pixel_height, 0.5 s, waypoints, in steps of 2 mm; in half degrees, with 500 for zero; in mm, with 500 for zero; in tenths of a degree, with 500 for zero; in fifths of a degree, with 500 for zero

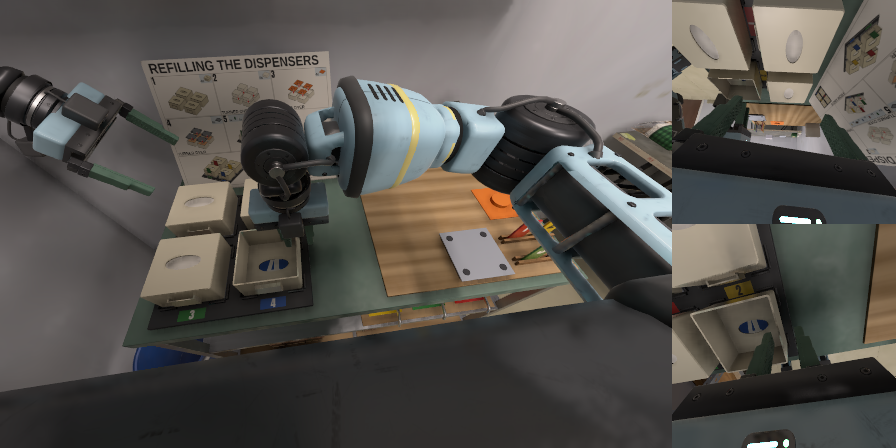R -70 361 220, -1 100 2, 99 0 14, 30. L -316 261 319, 63 77 9, 0 -11 99, 110. Base. Head -8 55. Camera 1303, 0 82 57, 100 0 0

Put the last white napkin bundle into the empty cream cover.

R359191486525500503526 L157160521 B500500500
